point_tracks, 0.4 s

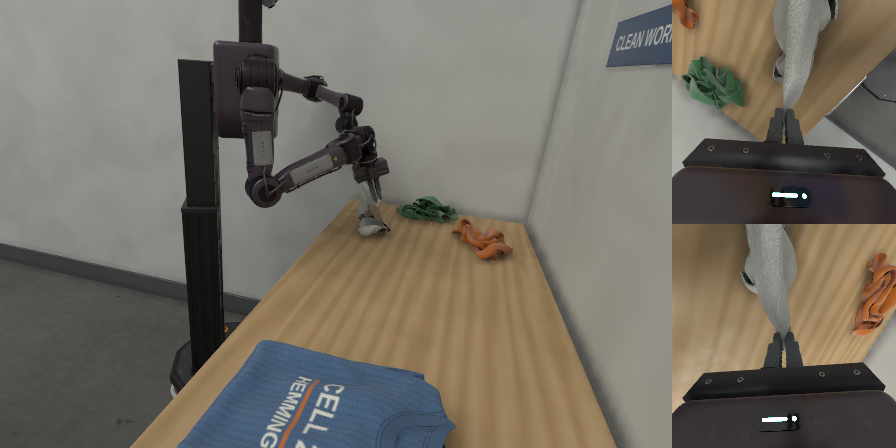R 138 -92 1374, 27 88 40, 95 -32 6, 6. L 96 -182 1595, 27 87 40, -95 32 -6, 4. Base. Camera 1372, 7 -93 -36
0: (367.6, 162.3, 1.326)
1: (372.5, 196.9, 1.373)
2: (379.6, 194.5, 1.375)
10: (351.7, 147.0, 1.547)
11: (356.6, 177.2, 1.595)
12: (362.4, 175.3, 1.596)
base: (0.000, 0.000, 0.000)

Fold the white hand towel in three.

0: (367.5, 160.7, 1.324)
1: (372.8, 195.3, 1.371)
2: (379.3, 193.1, 1.372)
10: (351.7, 145.9, 1.545)
11: (357.1, 176.0, 1.593)
12: (362.0, 174.3, 1.594)
